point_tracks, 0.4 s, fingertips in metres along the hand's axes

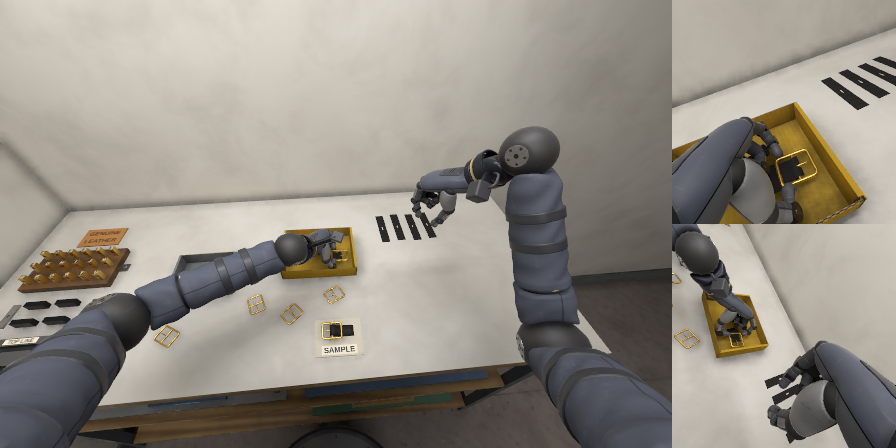R 198 -16 569, 0 69 72, -71 -51 49, 12, tips 15 27 124, 15 66 126, 7 43 74, -10 40 66, -21 39 60. L -3 93 758, 43 61 67, 1 73 -68, 21, tips 17 -22 107, 17 -70 109, 6 -45 63, -10 -43 56, -22 -42 50. Base. Head 0 46. Camera 620, 0 -69 -72
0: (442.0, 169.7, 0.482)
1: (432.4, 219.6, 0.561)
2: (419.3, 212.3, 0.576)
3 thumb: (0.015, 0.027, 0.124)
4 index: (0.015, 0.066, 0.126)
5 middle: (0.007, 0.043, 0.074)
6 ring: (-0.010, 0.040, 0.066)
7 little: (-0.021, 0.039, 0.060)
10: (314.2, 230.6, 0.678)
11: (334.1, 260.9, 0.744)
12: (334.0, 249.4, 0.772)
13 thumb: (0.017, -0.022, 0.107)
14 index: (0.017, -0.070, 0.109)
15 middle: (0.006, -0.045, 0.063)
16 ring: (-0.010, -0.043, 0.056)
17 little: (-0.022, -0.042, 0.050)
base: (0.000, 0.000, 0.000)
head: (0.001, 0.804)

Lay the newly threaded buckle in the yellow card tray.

4 index: (0.015, 0.067, 0.126)
5 middle: (0.007, 0.044, 0.074)
10: (315.9, 232.8, 0.684)
11: (335.5, 260.4, 0.755)
12: (335.4, 253.1, 0.773)
13 thumb: (0.017, -0.029, 0.104)
14 index: (0.019, -0.060, 0.105)
16 ring: (-0.010, -0.043, 0.055)
17 little: (-0.022, -0.042, 0.051)
